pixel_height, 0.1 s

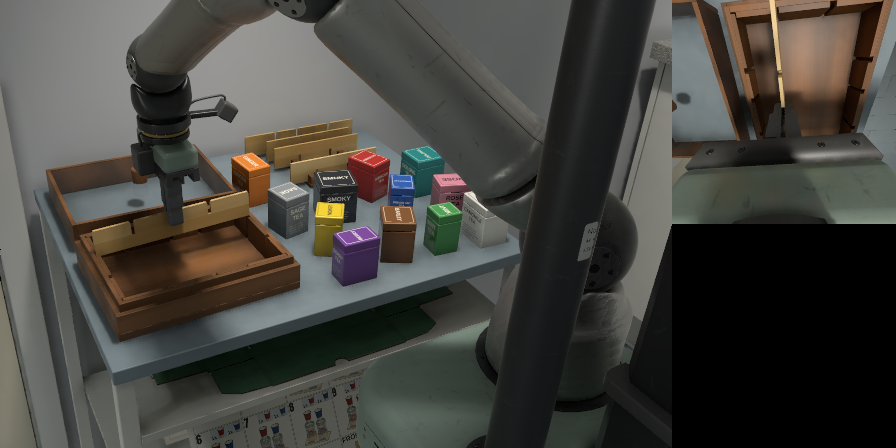R -208 534 933, 2 100 1, 51 0 -86, 3. Base. Camera 620, 2 50 87, 100 -4 0

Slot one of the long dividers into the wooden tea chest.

R173218079500500501497 B500500500
